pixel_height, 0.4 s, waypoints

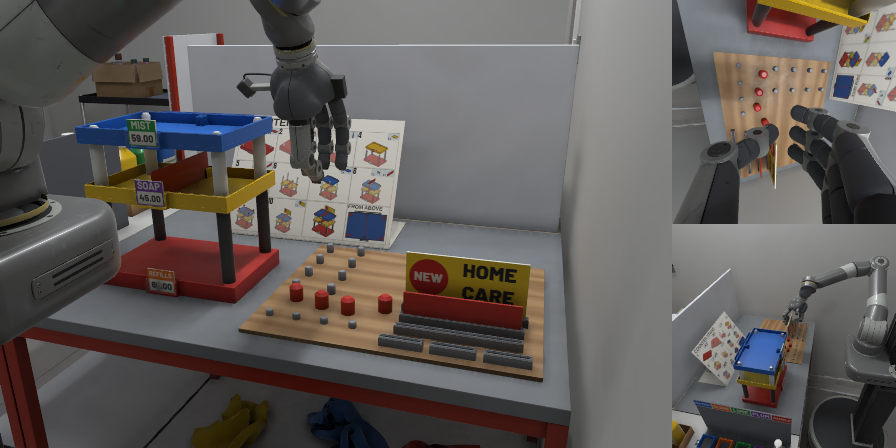R -30 219 927, 14 93 35, 30 -37 88, 14, tips 0 -19 176, 30 17 178, 0 17 178, -30 17 178. Base. Camera 491, 0 33 94, 100 1 0

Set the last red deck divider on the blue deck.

R394218189513500497499t500501500i500500500m500500500r500499500 B500500500
